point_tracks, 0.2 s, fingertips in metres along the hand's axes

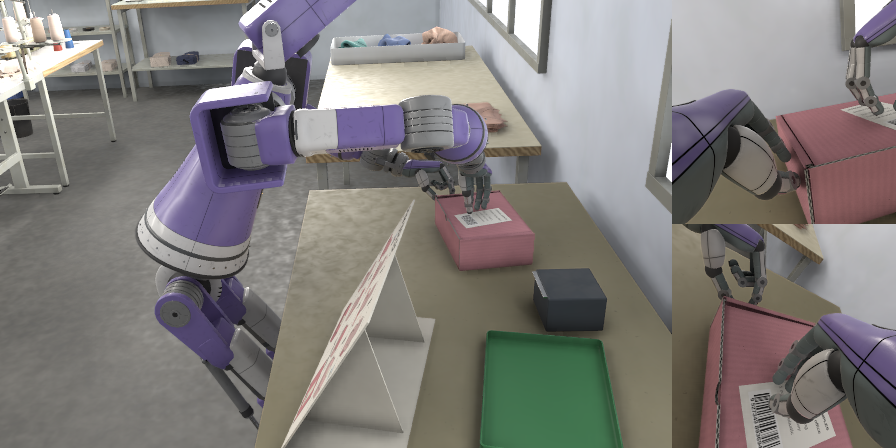R 323 -43 1632, 8 91 40, 43 -39 82, 11, tips 15 34 124, 21 60 125, 4 60 125, -13 60 121. L 287 -69 1777, 48 87 -10, -86 49 10, 5, tips 15 -32 125, 16 -61 125, 6 -44 74, -10 -40 66. Base. Camera 1579, -5 -90 -43
0: (470.3, 157.3, 1.584)
1: (468.4, 207.5, 1.619)
2: (471.8, 202.7, 1.645)
3 thumb: (0.015, 0.034, 0.124)
4 index: (0.021, 0.060, 0.125)
5 middle: (0.004, 0.060, 0.125)
6 ring: (-0.013, 0.060, 0.121)
10: (422.0, 157.0, 1.790)
11: (440.7, 198.9, 1.778)
12: (449.2, 194.1, 1.776)
13 thumb: (0.015, -0.032, 0.125)
14 index: (0.016, -0.061, 0.125)
15 middle: (0.006, -0.044, 0.074)
16 ring: (-0.010, -0.040, 0.066)
base: (0.000, 0.000, 0.000)

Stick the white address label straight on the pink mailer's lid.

0: (470.6, 156.4, 1.587)
1: (468.8, 206.4, 1.623)
2: (472.2, 201.7, 1.648)
6 ring: (-0.013, 0.060, 0.122)
10: (422.0, 157.1, 1.789)
11: (440.6, 199.0, 1.778)
12: (449.2, 194.1, 1.776)
13 thumb: (0.016, -0.032, 0.124)
